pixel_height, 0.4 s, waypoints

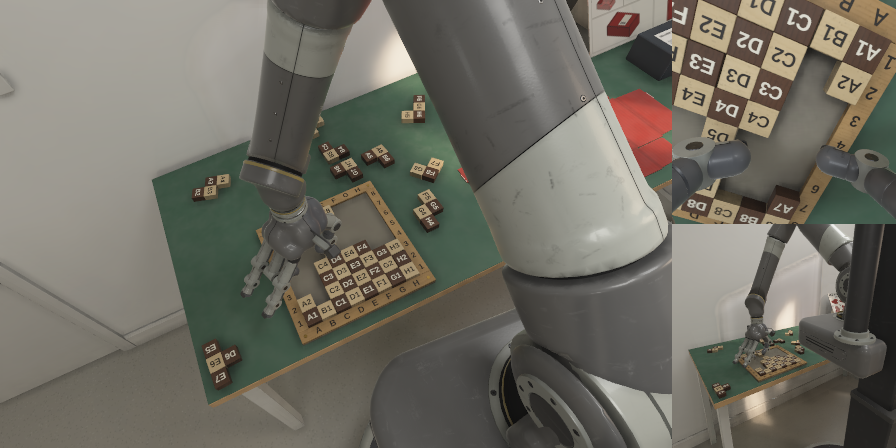R -140 717 391, -1 100 -1, -72 -1 -69, 47, tips 0 -36 158, 30 122 160, 0 34 161, -30 125 157. Base. Camera 775, -10 83 55, 99 12 0

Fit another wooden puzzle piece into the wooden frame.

R280290056500450501499t500500500i500504496m500500500r500500500 B500500500
